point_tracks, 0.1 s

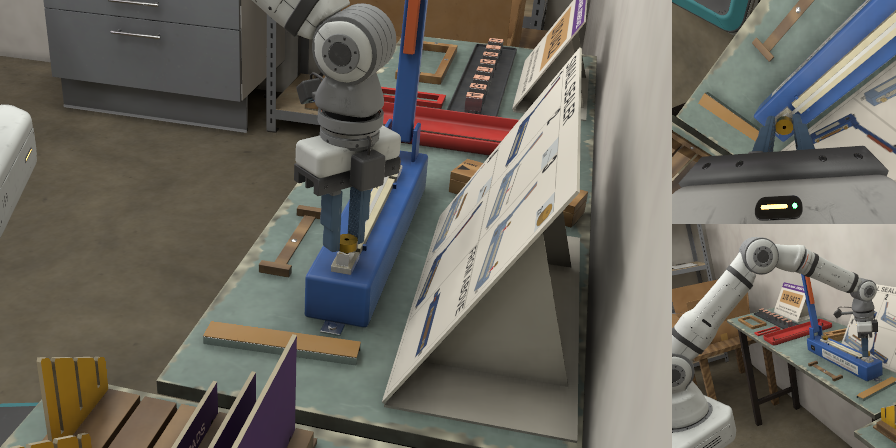R 9 13 1029, -5 88 48, 81 -25 54, 24. Base. Camera 592, 4 -88 -47
0: (348.5, 136.6, 0.972)
1: (327.2, 239.2, 1.017)
2: (358.4, 229.2, 1.041)
base: (0.000, 0.000, 0.000)

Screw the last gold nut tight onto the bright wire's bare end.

0: (348.3, 141.1, 0.974)
1: (330.4, 242.2, 1.022)
2: (355.2, 234.2, 1.041)
